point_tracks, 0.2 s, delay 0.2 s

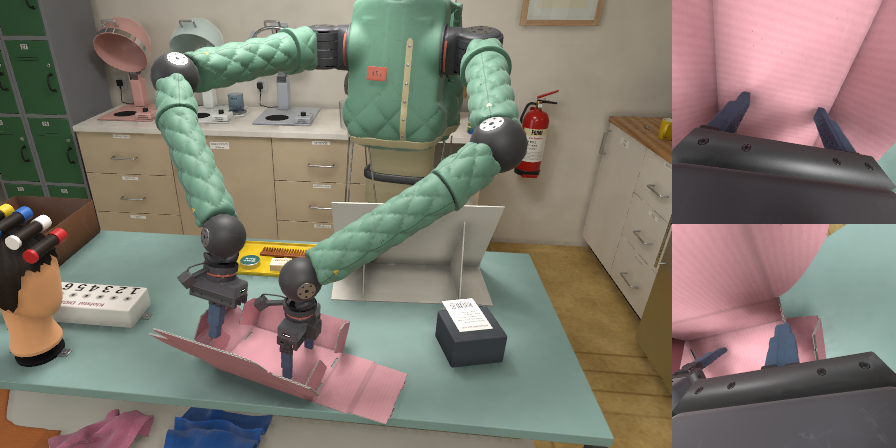R -254 225 1018, -14 97 22, -91 -21 35, 0. L -82 294 1066, -6 88 47, 41 -41 81, 90. Base. Camera 1638, 0 -89 -45
0: (219.0, 276.3, 0.991)
1: (218.0, 331.4, 1.014)
2: (210.1, 328.6, 1.021)
10: (298.8, 313.3, 1.009)
11: (308.9, 341.1, 1.111)
12: (285.3, 373.0, 1.021)
base: (0.000, 0.000, 0.000)

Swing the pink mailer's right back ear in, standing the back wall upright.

0: (231.1, 272.9, 1.032)
1: (227.3, 327.3, 1.047)
2: (219.6, 324.6, 1.054)
10: (299.3, 315.6, 1.013)
11: (309.1, 343.2, 1.114)
12: (285.7, 375.0, 1.025)
